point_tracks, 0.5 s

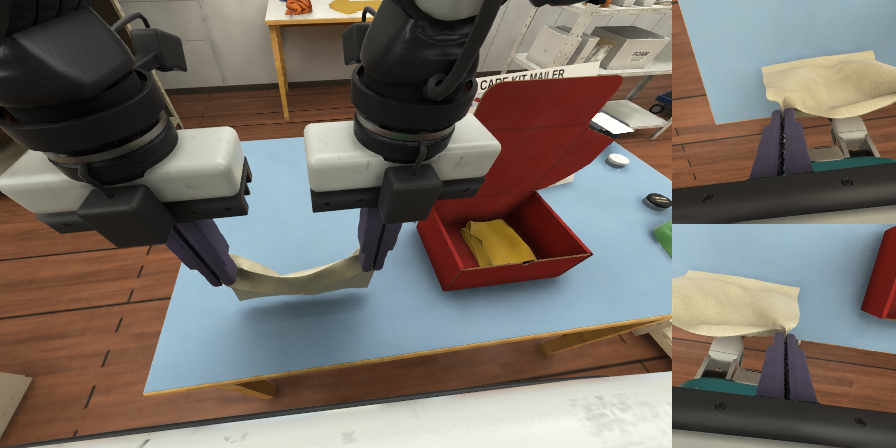R 43 41 296, 0 62 78, 99 -10 9, 2. L -132 56 284, 0 62 79, 99 -11 8, 3. Base. Head -6 52. Camera 488, 0 -62 -78
0: (387.5, 182.4, 0.202)
1: (361.5, 257.9, 0.295)
2: (379.2, 255.8, 0.297)
10: (164.3, 199.4, 0.190)
11: (231.2, 269.9, 0.285)
12: (210.8, 272.3, 0.283)
base: (0.000, 0.000, 0.000)
head: (-0.099, 0.902)

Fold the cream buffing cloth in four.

0: (400.5, 160.9, 0.169)
1: (367.8, 253.6, 0.262)
2: (386.0, 251.5, 0.264)
10: (130.0, 178.1, 0.157)
11: (220.1, 266.1, 0.252)
12: (194.1, 269.2, 0.250)
